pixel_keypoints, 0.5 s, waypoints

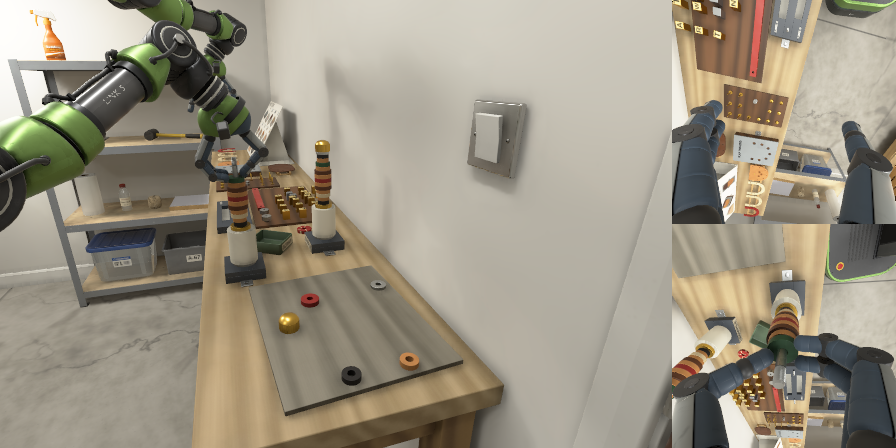R -194 -88 724, 3 86 51, -95 18 -26, 20, tips 0 -19 129, 12 18 131, -12 18 131. L -386 -375 1205, 0 93 36, -92 15 -37, 126, tips 0 75 145, 12 -74 147, -12 -74 147. Base. Camera 383, 0 -93 -36

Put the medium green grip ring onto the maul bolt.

R388337500412427502385434498t500494500i500507500m500507500 L375264500355326500402323500 B500500500
